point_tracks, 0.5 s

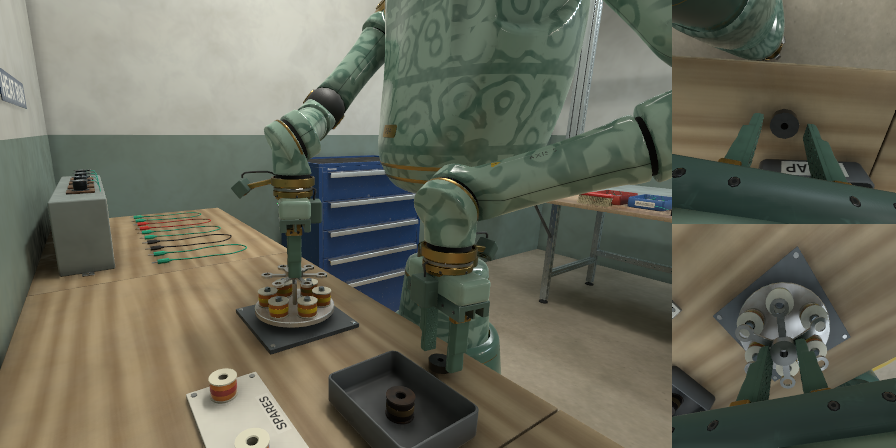R -71 72 657, -1 97 23, -16 -23 96, 27. L 144 174 534, 0 97 23, 38 21 -90, 46. Base. Camera 320, 1 -97 -23
0: (292.2, 195.2, 0.629)
1: (294.0, 270.4, 0.634)
2: (292.4, 261.1, 0.680)
10: (446.1, 267.2, 0.506)
11: (456.0, 363.1, 0.504)
12: (425.8, 338.5, 0.564)
base: (0.000, 0.000, 0.000)

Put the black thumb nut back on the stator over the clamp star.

0: (292.8, 210.3, 0.635)
1: (294.0, 281.8, 0.653)
2: (293.3, 277.4, 0.672)
10: (445.0, 276.3, 0.509)
11: (446.6, 364.7, 0.522)
12: (431.8, 352.2, 0.551)
